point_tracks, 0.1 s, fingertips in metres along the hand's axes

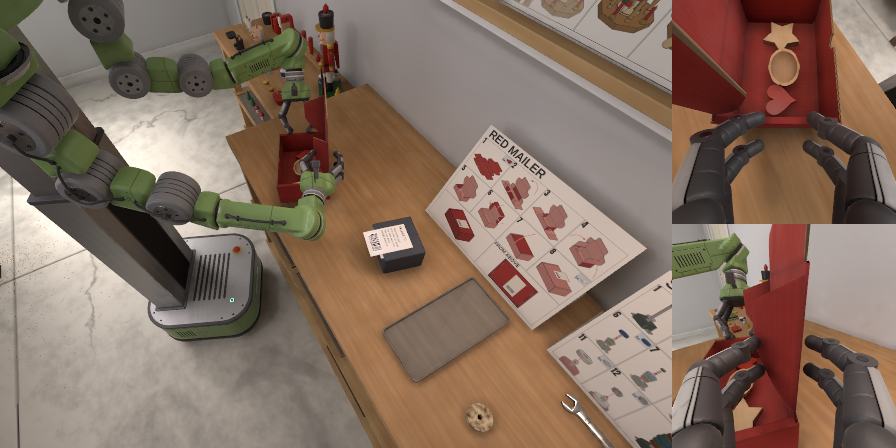R -32 -185 1011, 15 -73 66, 99 10 -12, 48, tips 18 -33 147, 18 31 147, -18 31 147, -18 -31 146. L -122 -319 1183, 6 92 38, -100 6 0, 45, tips 19 32 146, 18 -29 145, -18 -31 146, -18 31 146. Base. Camera 870, -4 -56 -82
0: (316.1, 186.2, 0.931)
1: (312.4, 157.6, 1.015)
2: (335.7, 159.5, 1.007)
3 thumb: (0.018, -0.033, 0.147)
4 index: (0.018, 0.031, 0.147)
5 middle: (-0.018, 0.031, 0.147)
6 ring: (-0.018, -0.031, 0.146)
10: (295.1, 89.9, 1.137)
11: (289.1, 128.6, 1.183)
12: (308.4, 127.4, 1.183)
13 thumb: (0.019, 0.032, 0.146)
14 index: (0.018, -0.029, 0.145)
15 middle: (-0.018, -0.031, 0.146)
16 ring: (-0.018, 0.031, 0.146)
base: (0.000, 0.000, 0.000)

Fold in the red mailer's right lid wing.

0: (315.8, 184.5, 0.936)
1: (313.0, 156.3, 1.019)
2: (334.5, 158.1, 1.012)
3 thumb: (0.019, -0.032, 0.147)
4 index: (0.018, 0.026, 0.147)
5 middle: (-0.018, 0.026, 0.147)
6 ring: (-0.018, -0.026, 0.146)
10: (294.9, 92.8, 1.143)
11: (288.5, 131.1, 1.190)
12: (308.6, 129.9, 1.191)
13 thumb: (0.018, 0.032, 0.147)
14 index: (0.018, -0.031, 0.147)
15 middle: (-0.018, -0.032, 0.146)
16 ring: (-0.018, 0.032, 0.146)
